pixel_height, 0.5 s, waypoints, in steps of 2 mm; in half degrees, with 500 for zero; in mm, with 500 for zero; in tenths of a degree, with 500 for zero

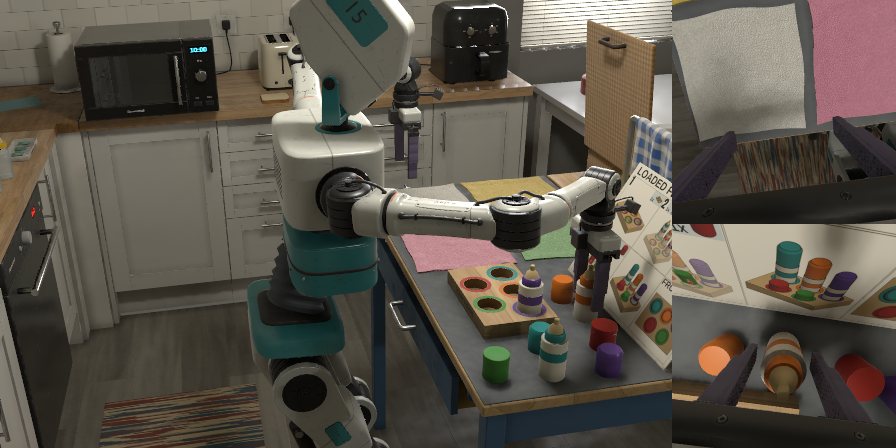R 513 862 1466, 0 100 0, 18 0 -98, 71. L 166 756 2005, 0 100 0, 17 0 -98, 128. Base. Camera 1776, -1 42 91, 100 3 0

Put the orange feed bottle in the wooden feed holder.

R587295457500500500483 L405164510 B500500500
